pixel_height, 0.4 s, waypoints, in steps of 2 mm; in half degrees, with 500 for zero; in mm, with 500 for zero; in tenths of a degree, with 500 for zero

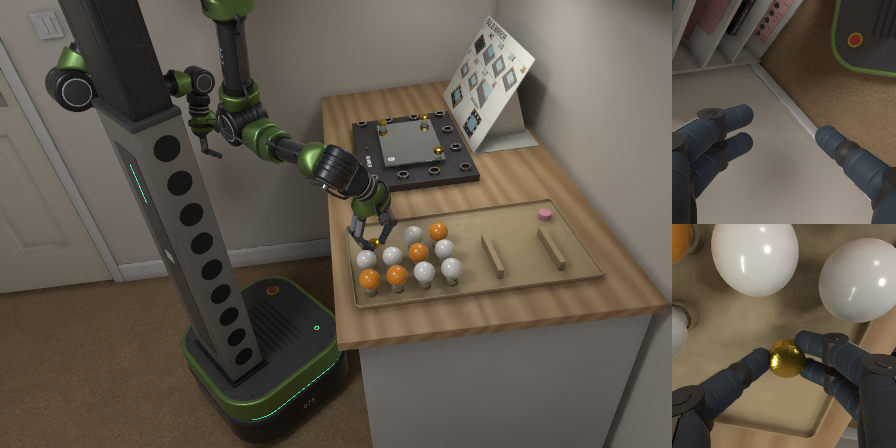R -1 751 903, 0 100 0, -91 0 -40, 17, tips 0 -17 145, 12 16 146, -12 18 146. L -452 752 1447, 30 92 25, -70 39 -60, 46, tips 0 32 145, 12 -31 147, -12 -30 147. Base. Camera 1594, -7 61 79, 99 12 0

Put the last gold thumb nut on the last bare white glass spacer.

R404211449500467500485t500510496i500493498m500492497 L224146421500500500501t500501500i500500500m500500500 B500500500
